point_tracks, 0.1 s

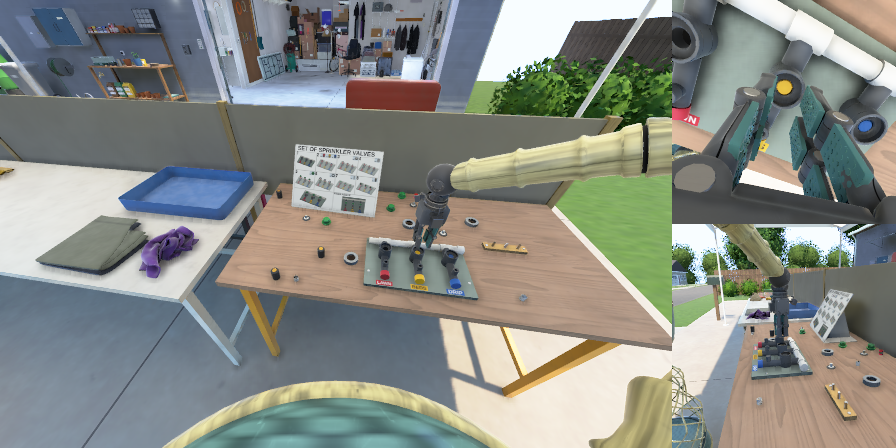R 297 53 769, 0 76 65, 100 -1 1, 24. Base. Head 0 41. Camera 665, 0 -76 -65
0: (431.2, 210.7, 0.691)
1: (415.0, 238.4, 0.769)
2: (427.9, 238.3, 0.769)
base: (0.000, 0.000, 0.000)
head: (-0.007, 0.713)

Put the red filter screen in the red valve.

0: (431.3, 210.7, 0.691)
1: (415.0, 238.4, 0.769)
2: (427.9, 238.3, 0.769)
base: (0.005, 0.000, -0.008)
